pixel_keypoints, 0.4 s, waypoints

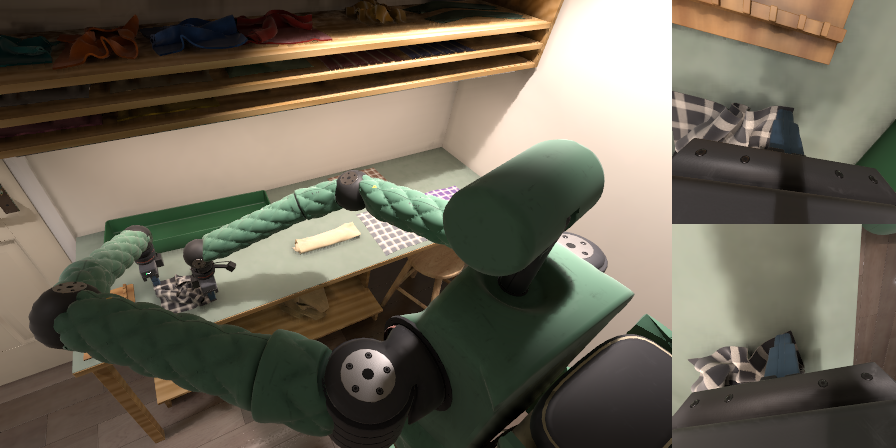R -420 243 1235, -4 74 67, 44 62 -65, 0. L -624 200 1268, -4 74 68, -44 -62 65, 0. Base. Camera 1045, 4 -74 -68

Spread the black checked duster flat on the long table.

R380572504385602503386609504 L313545510 B500500500
